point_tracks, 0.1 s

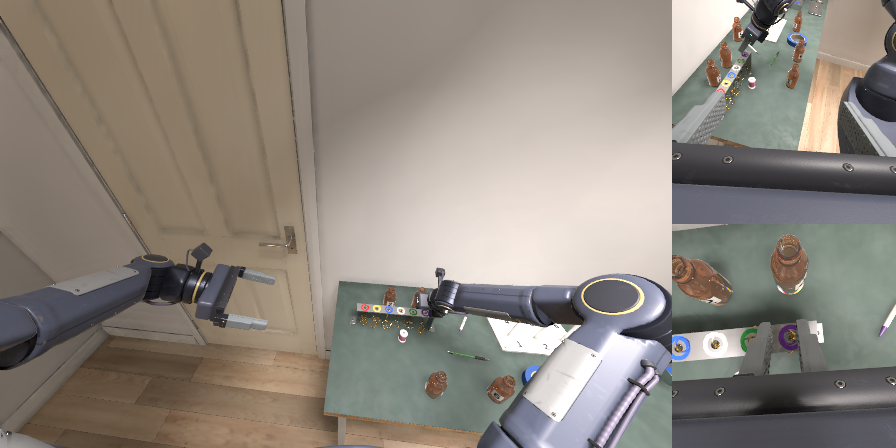R 322 293 802, 6 44 90, 99 7 -10, 23. L -155 168 494, 91 29 28, 10 51 -85, 110. Base. Camera 1608, 0 -82 -57
0: (436.5, 300.5, 0.695)
1: (418.6, 304.2, 0.805)
2: (431.0, 305.5, 0.800)
10: (206.3, 287.4, 0.461)
11: (259.0, 325.5, 0.439)
12: (269.2, 277.8, 0.550)
base: (0.000, 0.000, 0.000)

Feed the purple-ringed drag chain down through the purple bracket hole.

0: (436.5, 300.5, 0.695)
1: (418.1, 304.2, 0.805)
2: (431.6, 305.6, 0.800)
